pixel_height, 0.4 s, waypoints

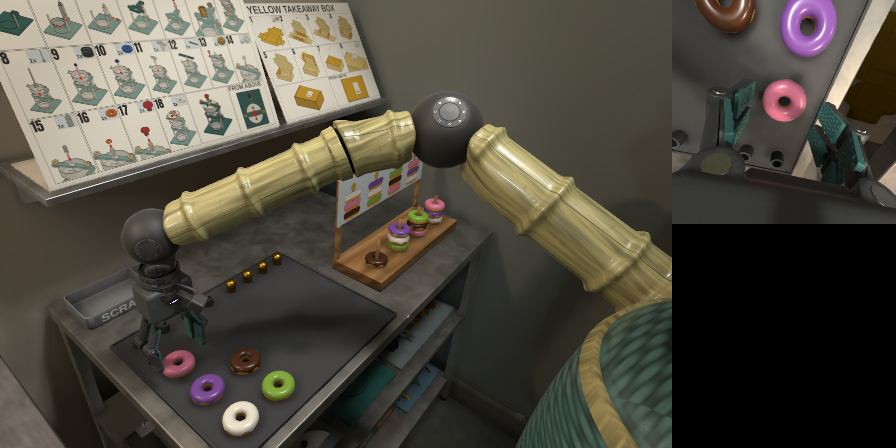R -271 584 565, 1 100 -1, -64 0 -77, 74. Base. Camera 647, 2 49 87, 100 -4 0

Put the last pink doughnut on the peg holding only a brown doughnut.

R177359027500500501500 B500500500
